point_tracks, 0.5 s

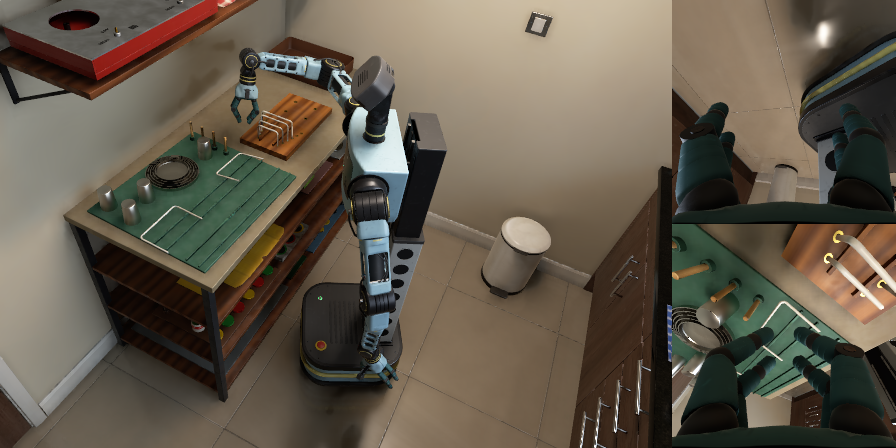R -347 -400 1899, -18 85 49, 97 5 25, 20, tips 19 -18 131, 19 18 131, -19 18 131, -19 -18 131. L 159 552 1874, 22 63 74, -74 -39 55, 112, tips 19 66 131, 19 -66 131, -19 -66 131, -19 66 131. Base. Camera 2128, 10 -69 -72
0: (246.1, 85.8, 1.840)
1: (237.8, 116.6, 1.894)
2: (248.5, 117.7, 1.904)
3: (0.019, -0.018, 0.131)
4: (0.019, 0.018, 0.131)
5: (-0.019, 0.018, 0.131)
6: (-0.019, -0.018, 0.131)
10: (372.4, 357.1, 1.784)
11: (364.0, 361.5, 1.910)
12: (391.8, 380.9, 1.838)
13: (0.019, 0.066, 0.131)
14: (0.019, -0.066, 0.131)
15: (-0.019, -0.066, 0.131)
16: (-0.019, 0.066, 0.131)
base: (0.000, 0.000, 0.000)

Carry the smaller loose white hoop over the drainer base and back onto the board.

0: (227.3, 97.8, 1.810)
1: (226.9, 128.2, 1.883)
2: (237.2, 128.8, 1.877)
